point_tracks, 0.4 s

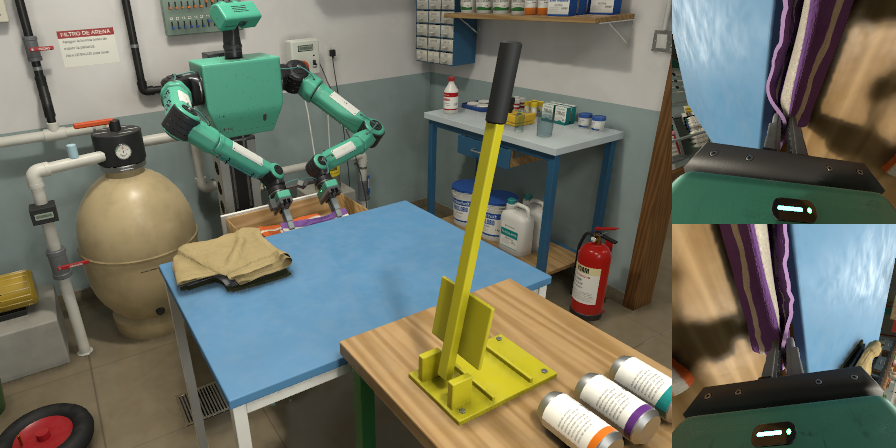R -160 10 1892, 36 90 -25, 31 -37 -87, 8. L 8 -33 1972, 38 89 -25, -31 37 87, 9. Base. Camera 1586, -5 -91 -41
0: (278.4, 195.8, 1.923)
1: (288.7, 227.4, 1.904)
2: (290.6, 224.5, 1.880)
10: (324.9, 185.4, 2.002)
11: (335.8, 215.5, 1.985)
12: (338.3, 212.4, 1.959)
base: (0.000, 0.000, 0.000)

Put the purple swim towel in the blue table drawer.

0: (276.5, 198.9, 1.948)
1: (286.5, 230.3, 1.932)
2: (288.3, 227.8, 1.909)
10: (322.6, 188.4, 2.027)
11: (333.1, 218.3, 2.011)
12: (335.4, 215.7, 1.988)
